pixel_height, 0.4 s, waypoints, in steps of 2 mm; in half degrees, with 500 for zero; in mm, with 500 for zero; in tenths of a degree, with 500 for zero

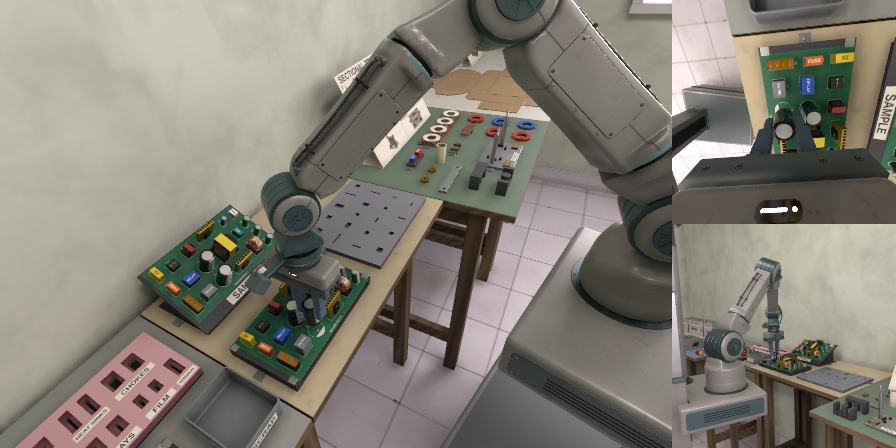R -89 513 411, 0 100 0, -86 0 52, 28. Base. Camera 1398, -6 63 78, 100 9 0

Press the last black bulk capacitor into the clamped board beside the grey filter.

R311311436500500500472 B500500500
